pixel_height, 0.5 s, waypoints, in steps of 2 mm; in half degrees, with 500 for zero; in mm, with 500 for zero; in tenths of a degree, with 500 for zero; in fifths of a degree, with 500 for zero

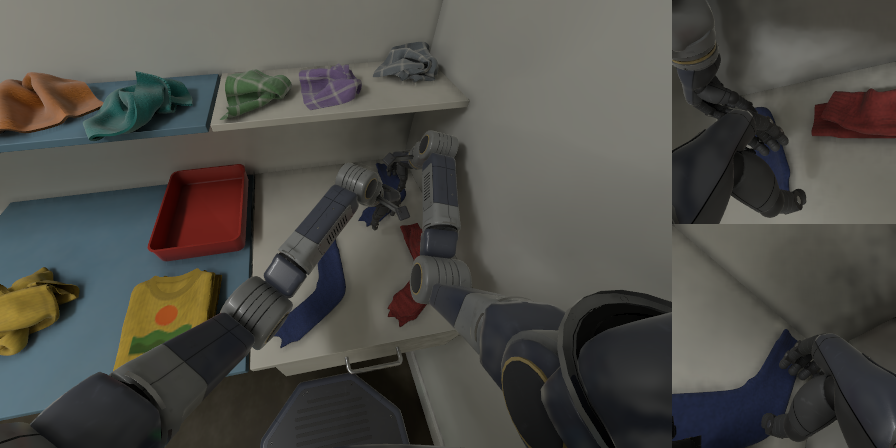R 189 558 606, -1 100 3, -23 -3 97, 58, tips 15 10 124, 21 84 126, 4 83 125, -13 84 122, -28 86 109. L 133 560 452, 1 100 1, -69 1 -72, 58, tips 15 -10 124, 21 -83 125, 4 -84 126, -12 -84 121, -27 -86 109. Base. Head -10 52. Camera 1365, 0 79 61, 100 0 0

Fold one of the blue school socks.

R390173393500502500501t500499500i500501499m500501499r500500500l500500500 L377207393500501500501t500500499i500500500m500500500l500500500 B500500500 E501499
